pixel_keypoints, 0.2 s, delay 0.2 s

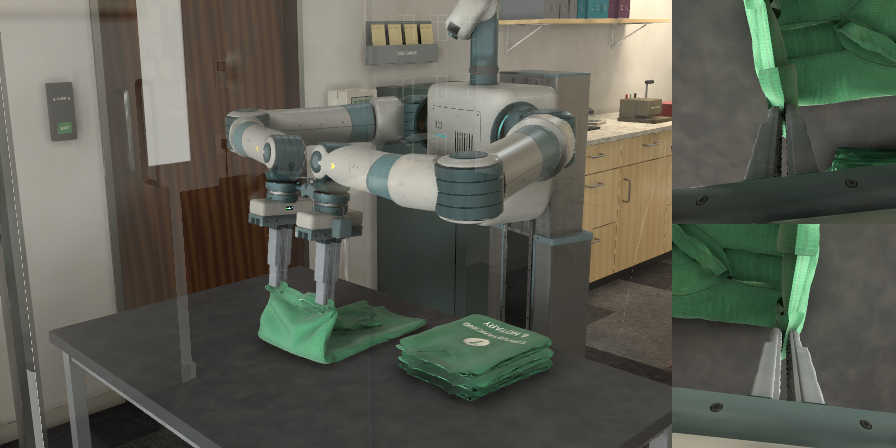R -118 114 1590, -6 98 16, -74 6 -67, 7. L -21 139 1487, -6 98 17, 74 -7 67, 6. Base. Camera 610, -2 -97 -23

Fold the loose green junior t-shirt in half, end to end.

R457484512456570509448571512 L504503512505593512493596510 B500500500
